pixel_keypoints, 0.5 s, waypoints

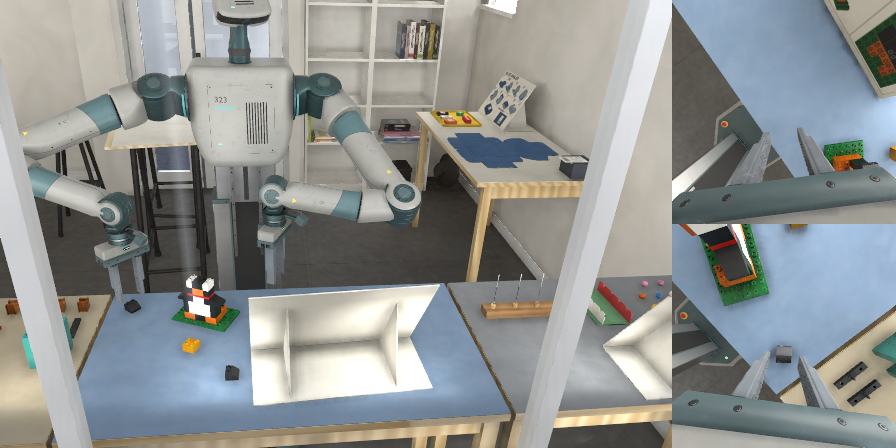R -568 191 1528, -2 89 45, -66 33 -67, 52. L -172 143 1579, -4 89 45, -30 42 -86, 49. Base. Camera 934, 3 -89 -45

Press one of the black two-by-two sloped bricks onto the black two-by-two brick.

R289547502306595503284612501 L439518500 B500500500
